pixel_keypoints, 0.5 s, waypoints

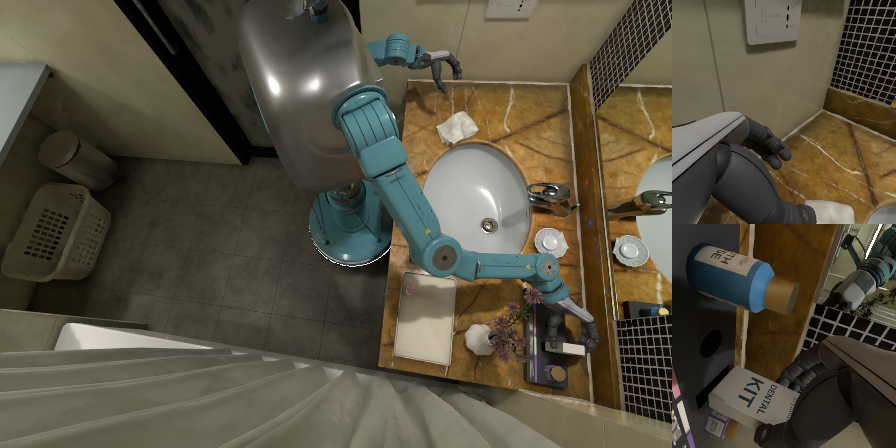R 581 304 857, -7 98 16, 98 10 -18, 42, tips 16 16 124, 21 73 125, 4 74 125. L 367 -451 1091, 60 66 46, -63 74 -23, 55, tips 15 -12 125, 21 -82 126, 5 -81 125. Base. Camera 1880, -13 -33 -93

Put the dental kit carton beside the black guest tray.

R738610501720675500740680503t501520496i499486497m500493499 L596238500606300499621276501t500501500i500500500 B500500500
